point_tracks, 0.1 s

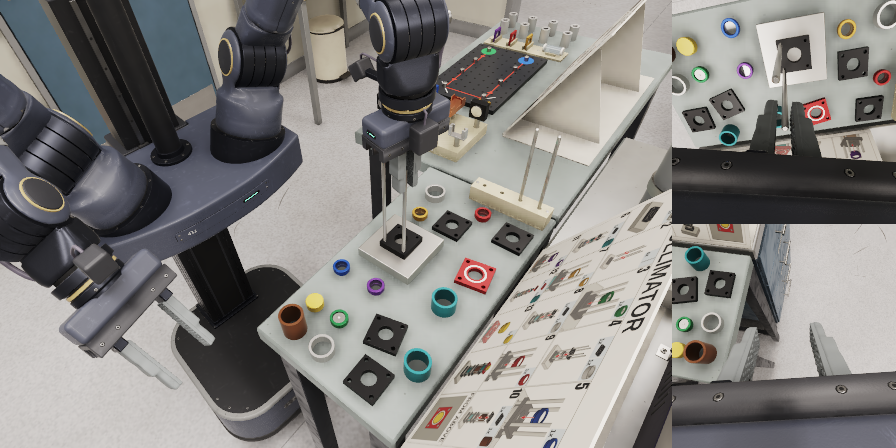R -170 151 508, 64 71 30, -46 67 -58, 48. L 100 -64 650, 9 69 72, 83 -45 32, 12. Base. Camera 630, -9 -69 -72
0: (101.5, 286.0, 0.472)
1: (204.4, 331.9, 0.528)
2: (165.3, 382.0, 0.488)
10: (405.7, 107.4, 0.564)
11: (412.4, 174.7, 0.656)
12: (395.3, 183.9, 0.645)
base: (0.000, 0.000, 0.000)

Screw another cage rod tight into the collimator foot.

0: (101.5, 285.9, 0.472)
1: (204.4, 331.8, 0.528)
2: (165.3, 381.9, 0.488)
10: (406.0, 107.8, 0.564)
11: (408.1, 173.0, 0.660)
12: (399.8, 186.4, 0.642)
